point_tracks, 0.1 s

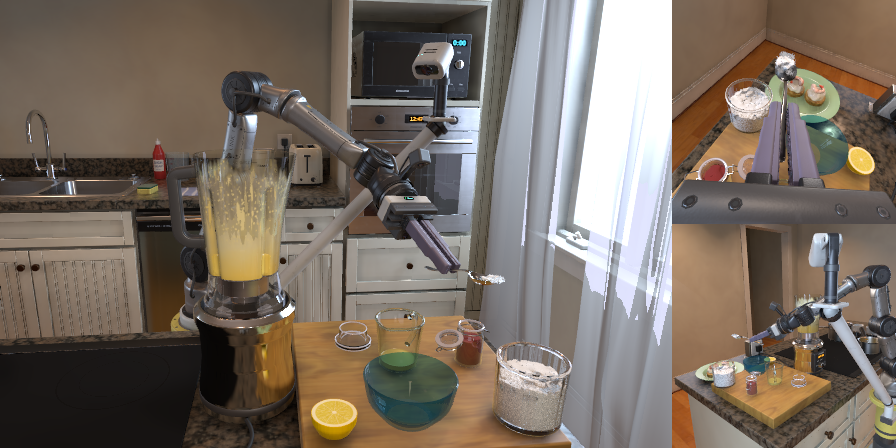R 157 56 706, 38 63 -68, -88 2 -48, 6. Camera 464, 1 -97 -25
0: (405.5, 210.6, 0.787)
1: (453.1, 262.3, 0.712)
2: (438.8, 263.3, 0.699)

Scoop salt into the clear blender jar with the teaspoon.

0: (388.1, 187.8, 0.790)
1: (428.1, 238.1, 0.711)
2: (416.1, 238.3, 0.703)
